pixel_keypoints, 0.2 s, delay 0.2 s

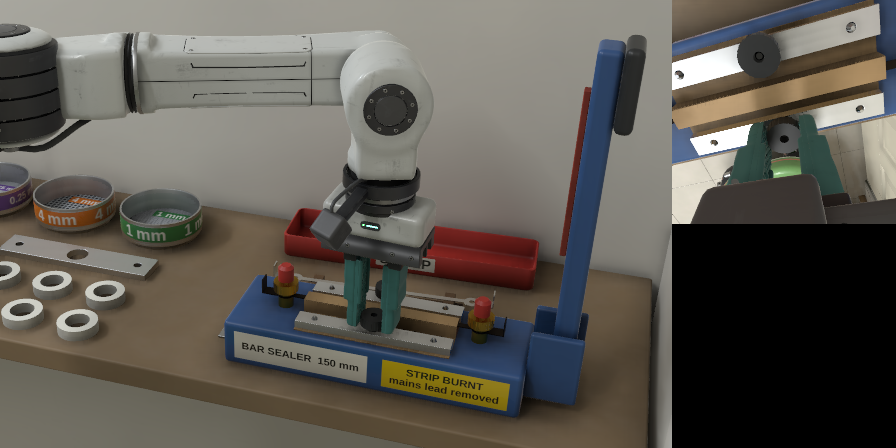R 37 85 973, -3 88 47, 94 19 -30, 24. Camera 618, 3 -88 -48

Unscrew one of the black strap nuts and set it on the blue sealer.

R544464501520636485554620518
